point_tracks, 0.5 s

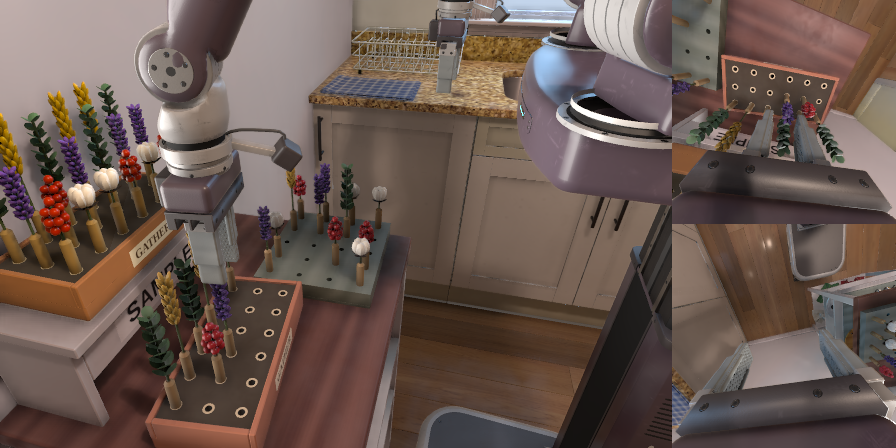R 233 -302 958, 1 84 54, -32 51 -80, 94. L -134 44 526, 2 84 54, -14 53 -83, 31. Base. Camera 511, -1 -84 -54
0: (453.5, 16.7, 0.893)
1: (449.4, 72.1, 1.003)
2: (442.7, 86.3, 0.912)
10: (200.6, 166.0, 0.462)
11: (210.7, 274.8, 0.505)
12: (226.1, 248.0, 0.547)
base: (0.000, 0.000, 0.000)

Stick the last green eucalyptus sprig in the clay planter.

0: (454.0, 16.7, 0.894)
1: (449.7, 72.0, 1.004)
2: (443.1, 86.2, 0.913)
10: (267.4, 111.0, 0.520)
11: (271.2, 213.4, 0.562)
12: (281.5, 192.4, 0.607)
